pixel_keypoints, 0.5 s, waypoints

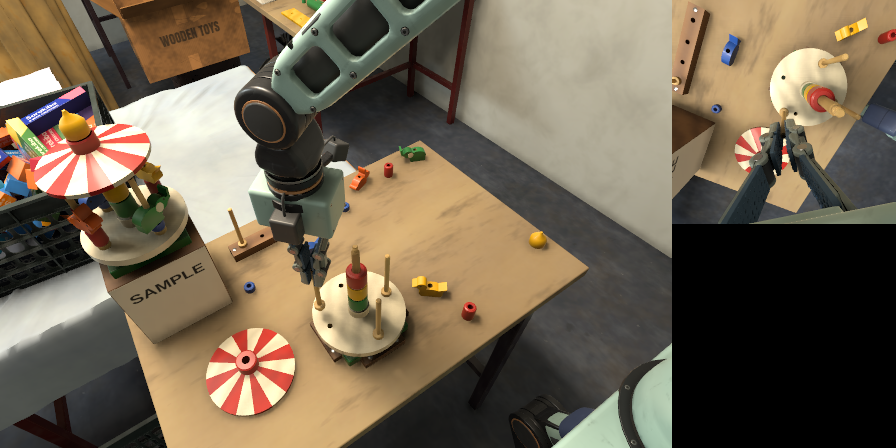R -33 69 600, 6 65 76, 95 19 -24, 6. Base. Camera 656, -7 -66 -75

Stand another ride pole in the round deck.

R477506481479587480493591483 B500500500
